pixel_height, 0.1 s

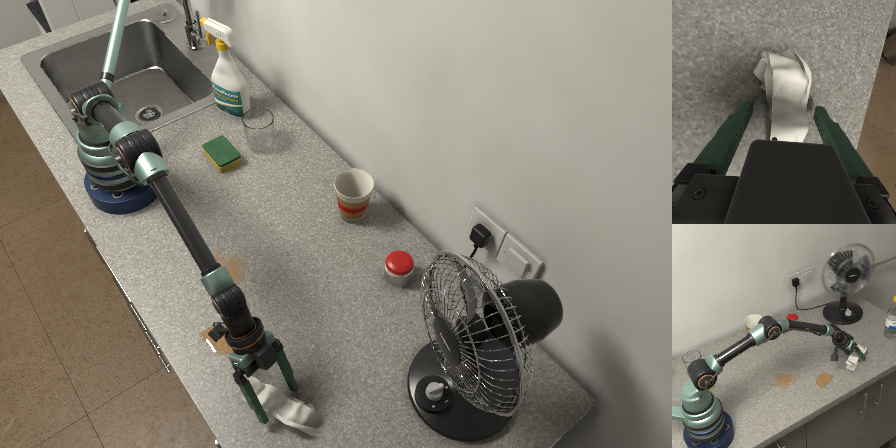R -99 1056 391, 33 84 -44, -60 -17 -78, 74. Camera 1081, 1 79 61, 100 -1 0

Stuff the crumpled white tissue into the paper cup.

R277399026500500500500
